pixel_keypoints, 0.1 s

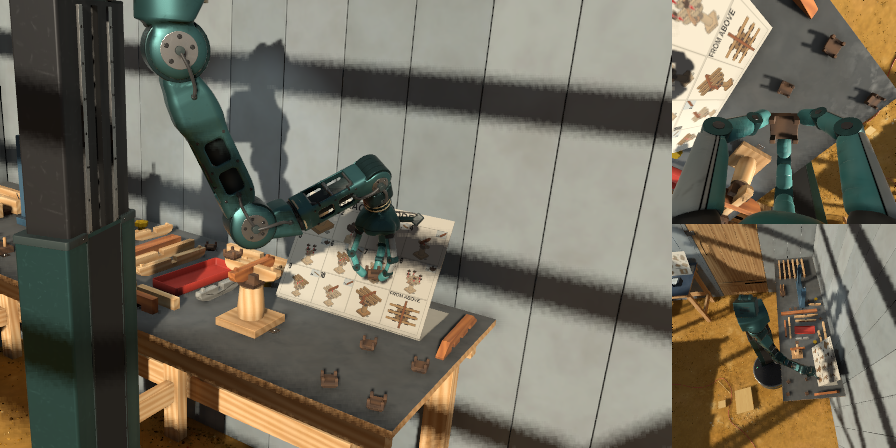R 84 103 1433, -5 96 29, -36 25 -90, 35, tips 0 -26 153, 23 13 153, -21 12 152. Base. Camera 696, 7 -96 -29

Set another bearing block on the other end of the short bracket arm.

R522473503518546499516555507t500507498i494493497m501499500 B500500500
